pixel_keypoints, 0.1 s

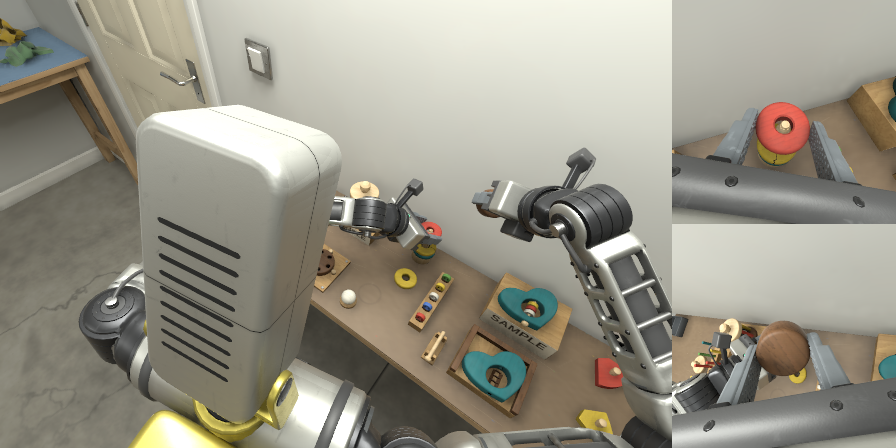R 275 -33 601, -7 -12 99, 92 36 11, 48. L 217 14 810, 73 15 67, 38 72 -58, 54. Base. Camera 736, 3 -64 -77

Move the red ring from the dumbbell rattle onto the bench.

R700478500642462501668478498 L554481477594510482579478478 B500500500
